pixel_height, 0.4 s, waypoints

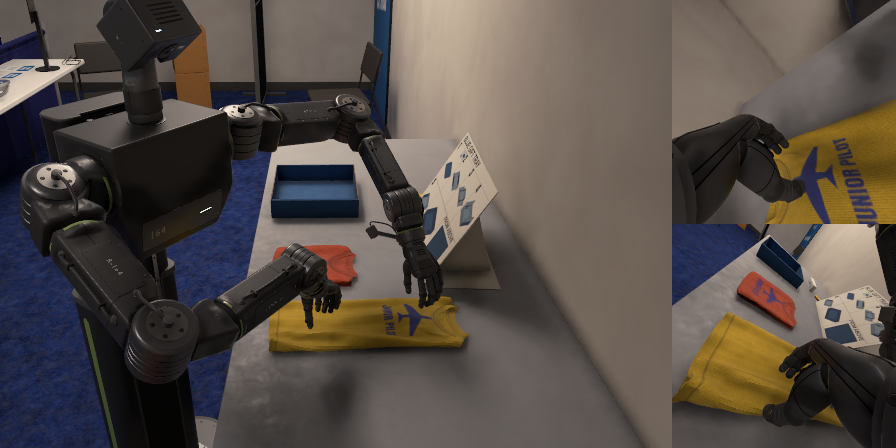R -39 725 982, 0 100 0, 33 0 94, 44, tips 13 11 104, 18 68 105, 4 68 105, -11 68 102, -23 70 91. L 177 724 1052, 0 100 0, -43 0 90, 44, tips 13 -11 104, 17 -68 105, 3 -68 105, -10 -68 102, -23 -70 92. Base. Camera 808, 0 46 89, 100 -1 0

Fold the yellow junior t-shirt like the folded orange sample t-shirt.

R337311087499528499499t500500500i499501499m499501499r501500500l499500501 L395283088500478500501t500500500i500499500m500500500r500500500l499501500 B500500500
